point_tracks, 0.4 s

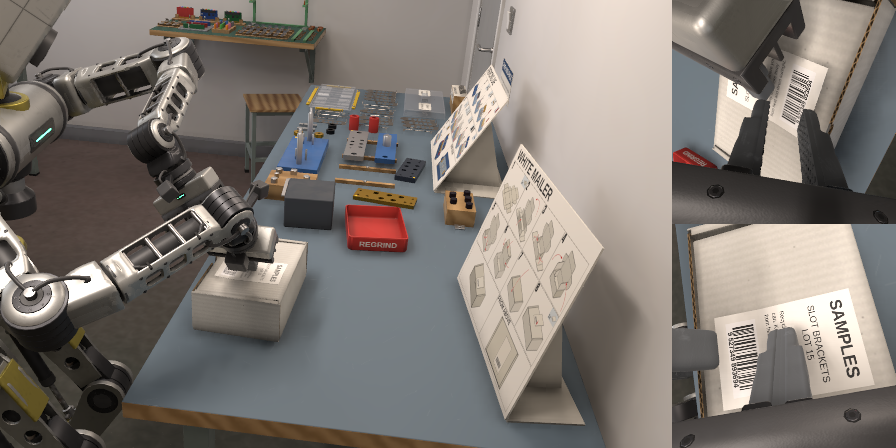R -150 69 1210, 6 42 91, 99 12 -12, 0. L -202 30 1202, 51 81 28, -84 42 34, 24. Base. Camera 677, 7 -90 -43
0: (237.7, 234.9, 1.101)
1: (244.8, 261.5, 1.211)
2: (255.8, 262.9, 1.209)
10: (180.5, 183.6, 1.168)
11: (210.1, 245.3, 1.209)
12: (229.9, 235.0, 1.194)
base: (0.000, 0.000, 0.000)

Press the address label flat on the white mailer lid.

0: (238.9, 232.7, 1.100)
1: (245.6, 260.1, 1.210)
2: (256.6, 261.6, 1.207)
10: (203.5, 186.5, 1.163)
11: (223.6, 249.3, 1.208)
12: (233.9, 246.9, 1.203)
